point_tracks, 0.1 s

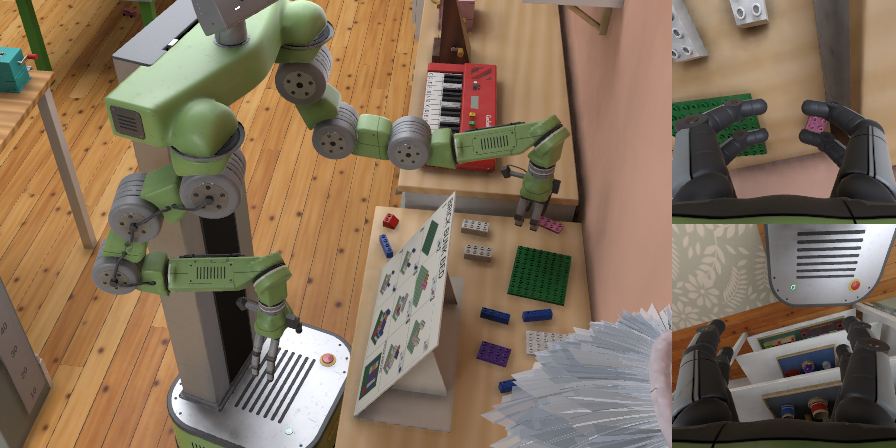R -133 286 1842, 2 73 68, 40 -63 67, 126, tips 18 -74 147, 18 74 147, -18 74 147, -18 -74 147. L 472 -11 1961, 1 74 68, 45 -61 65, 33, tips 18 25 131, 18 -25 131, -18 -25 131, -18 25 131. Base. Camera 2109, -2 -73 -68
0: (272.7, 314.0, 1.761)
1: (261.9, 372.8, 1.794)
2: (290.6, 325.8, 1.891)
3: (0.018, -0.074, 0.147)
4: (0.018, 0.074, 0.147)
5: (-0.018, 0.074, 0.147)
6: (-0.018, -0.074, 0.147)
10: (537.7, 180.2, 1.880)
11: (533.1, 211.8, 1.979)
12: (526.7, 225.1, 1.944)
13: (0.018, 0.025, 0.131)
14: (0.018, -0.025, 0.131)
15: (-0.018, -0.025, 0.131)
16: (-0.018, 0.025, 0.131)
base: (0.000, 0.000, 0.000)

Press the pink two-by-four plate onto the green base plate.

0: (272.7, 314.1, 1.761)
1: (261.9, 372.9, 1.794)
2: (290.6, 325.8, 1.891)
10: (541.6, 181.8, 1.877)
11: (533.8, 213.3, 1.976)
12: (533.8, 226.3, 1.942)
13: (0.018, 0.022, 0.131)
14: (0.018, -0.020, 0.131)
15: (-0.018, -0.020, 0.131)
16: (-0.018, 0.020, 0.131)
